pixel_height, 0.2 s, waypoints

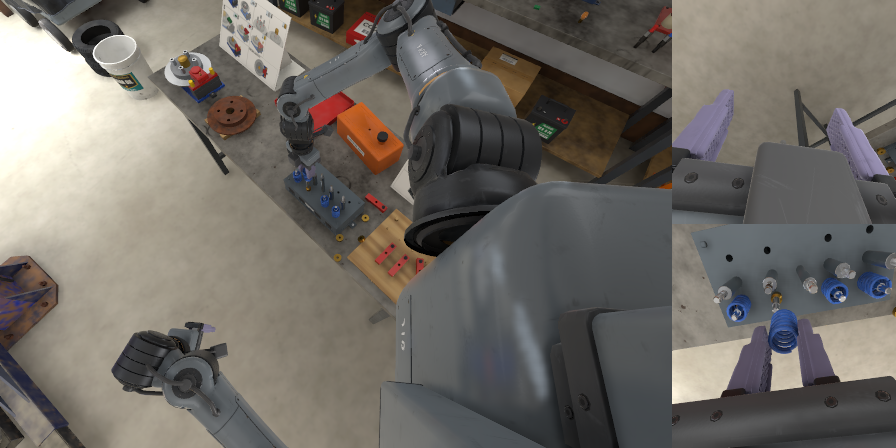R -94 811 514, 1 100 -1, 71 -1 -70, 28. L -301 719 -23, 0 100 0, 9 0 100, 94. Base. Head -85 68. Camera 1021, 0 93 38, 100 0 0

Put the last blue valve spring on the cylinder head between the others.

R304172187501500500472 L201353302500500500500
